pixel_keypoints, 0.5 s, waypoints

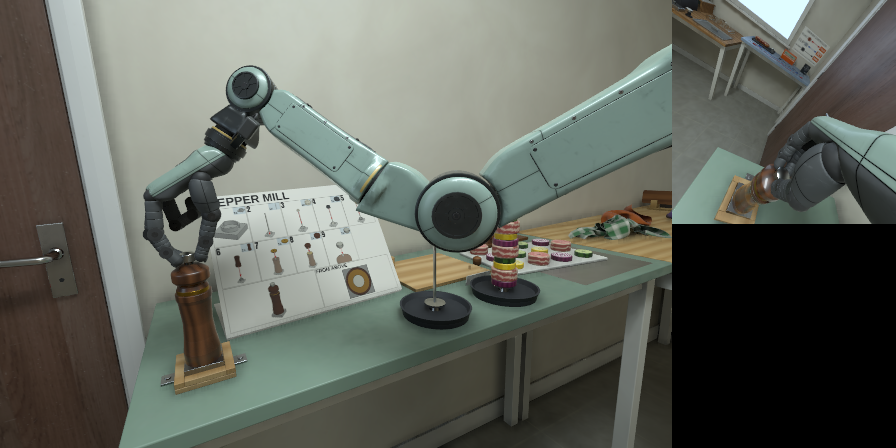R -227 44 503, 6 98 18, -98 9 -20, 14, tips 20 40 148, 31 73 150, 9 73 150, -13 51 67. Base. Camera 325, -6 -98 -19

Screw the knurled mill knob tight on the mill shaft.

R342421498361537497346540500t509521492i498489496m499489495r500500500
